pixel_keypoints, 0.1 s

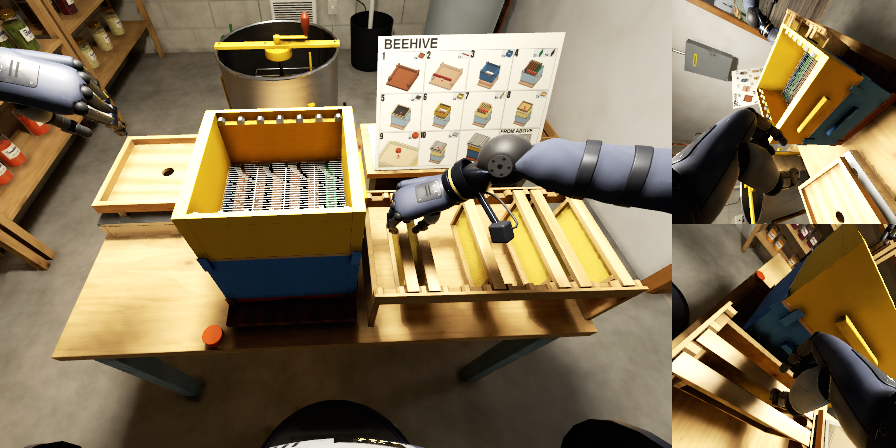R 136 10 618, -1 43 90, -100 3 -2, 14, tips 15 26 125, 15 67 126, 6 44 74, -10 40 66, -21 39 59. L -352 -140 474, -2 19 98, -100 4 -3, 22, tips 15 -21 124, 15 -73 126, 6 -44 74, -10 -40 66, -22 -39 59. Base. Camera 702, 0 -59 -81

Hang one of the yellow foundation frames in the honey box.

R583461503579507502559508502t500500500i500500500m500500499r500500500l500500500 L191283500t500500500i500500500m500500500r500500500l500500500 B500500500
